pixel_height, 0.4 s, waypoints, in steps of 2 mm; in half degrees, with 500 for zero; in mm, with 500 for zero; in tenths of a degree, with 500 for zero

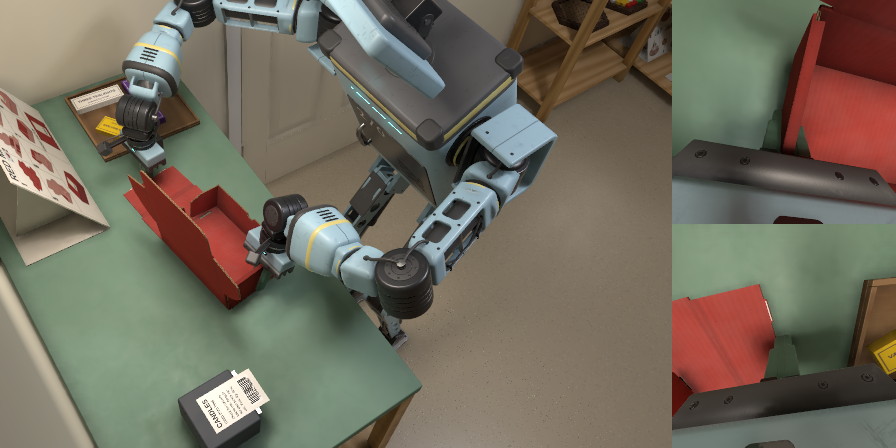R -314 1295 1033, -1 100 0, -69 0 73, 0. L -30 1288 747, -24 94 -24, -70 1 71, 9. Base. Camera 2128, 9 81 58, 99 -11 0

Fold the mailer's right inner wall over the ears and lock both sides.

R148171426492500492501 L257282417499499500491 B500500500
